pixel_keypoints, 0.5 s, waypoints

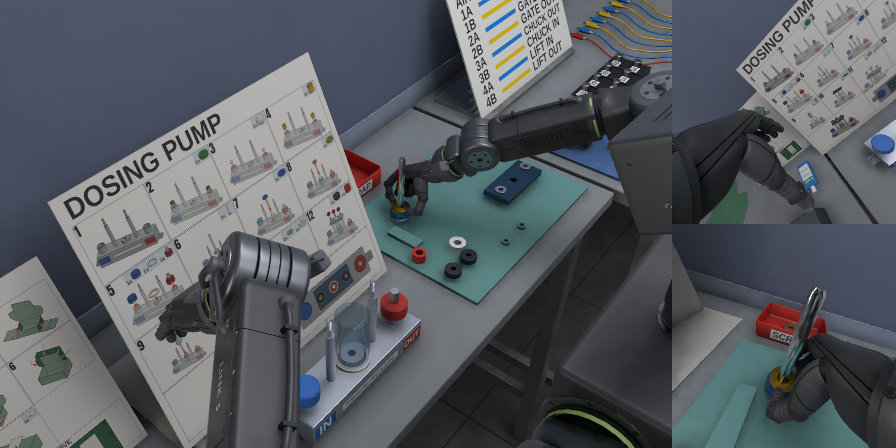R 117 -27 1396, -31 87 38, -66 -49 58, 17, tips 14 18 91, 14 59 92, 6 38 53, -9 35 47, -18 35 43. L -126 131 813, 2 75 66, 76 41 -50, 81, tips 13 10 103, 18 -89 104, 3 -90 105, -11 -90 102, -24 -88 86. Base. Camera 934, -2 -75 -66

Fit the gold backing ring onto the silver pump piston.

R585381495570478494554461496t500496500i500503500m500500500r500500500l500500500 L367562500 B500500500
